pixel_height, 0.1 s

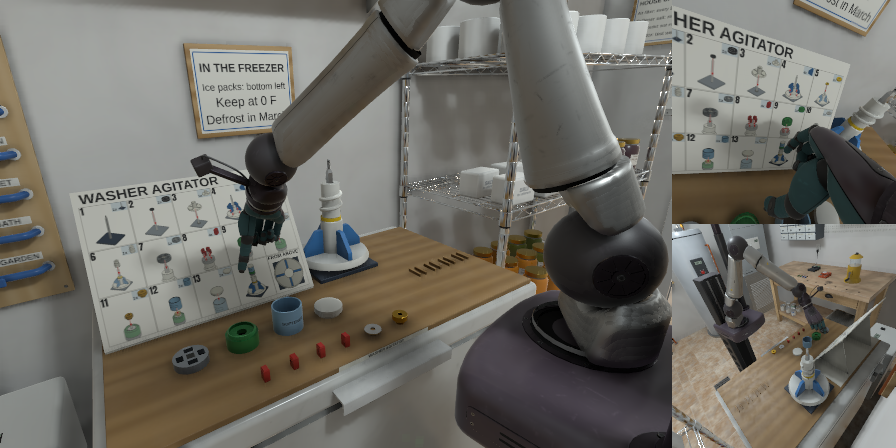R -181 280 649, -29 96 -4, -9 1 100, 45, tips 15 5 124, 15 88 125, 6 44 74, -10 40 66, -21 39 60. Base. Camera 432, -1 33 95, 100 4 0

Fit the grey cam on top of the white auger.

R222289110501503499501t500499500i500501500m500500499r500500500l500500500
